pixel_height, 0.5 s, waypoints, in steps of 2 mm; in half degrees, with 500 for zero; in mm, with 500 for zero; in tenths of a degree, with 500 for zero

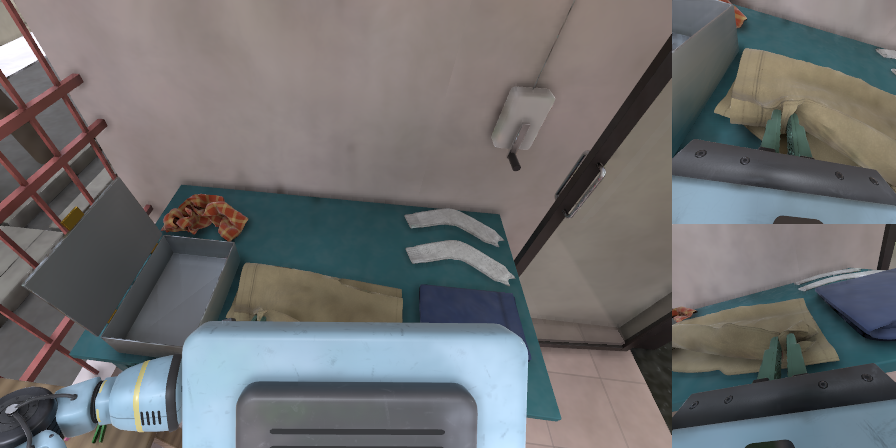R 109 807 252, 14 14 98, 99 1 -14, 9. L -184 799 388, 13 48 87, 99 -1 -14, 11. Base. Camera 1569, 1 74 68, 100 -2 0

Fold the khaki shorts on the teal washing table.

R375382375500500500496 L258323383500500500496 B500500500
